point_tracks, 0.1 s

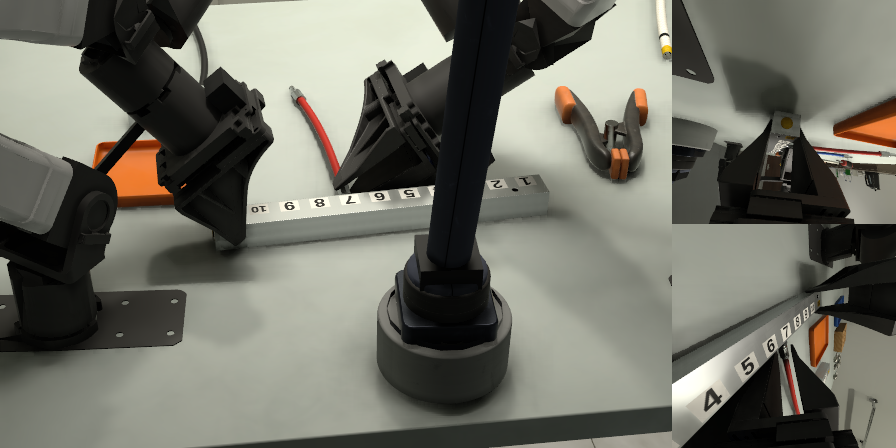R 13 -33 1019, -83 52 19, -53 -63 -57, 18. L -92 -1 978, 62 57 54, -17 -57 81, 30. Camera 578, -1 -82 -58
0: (462.0, 115.2, 0.995)
1: (360.4, 200.1, 1.030)
2: (338.5, 172.9, 1.008)
10: (130.7, 137.7, 0.913)
11: (226.6, 206.3, 0.998)
12: (232.1, 238.7, 0.957)

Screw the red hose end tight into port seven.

0: (464.2, 117.9, 0.998)
1: (358.7, 198.8, 1.029)
2: (338.6, 170.6, 1.006)
10: (130.5, 137.7, 0.913)
11: (227.0, 209.5, 0.994)
12: (231.4, 235.3, 0.961)
